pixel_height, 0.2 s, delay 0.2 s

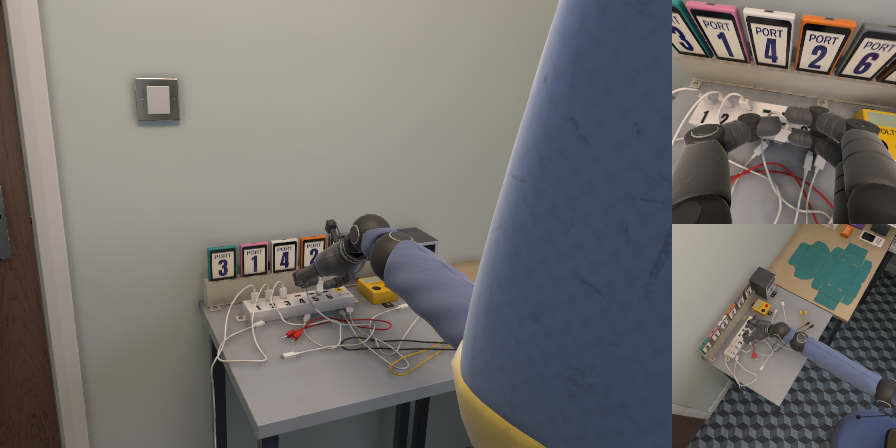R -23 526 1180, -38 66 64, 86 1 51, 5, tips 0 -14 157, 15 10 158, -15 16 160. Base. Camera 602, 1 31 95, 100 -4 0

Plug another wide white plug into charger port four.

R296276073547506492495t500506496i500497498m500492496 B500500500
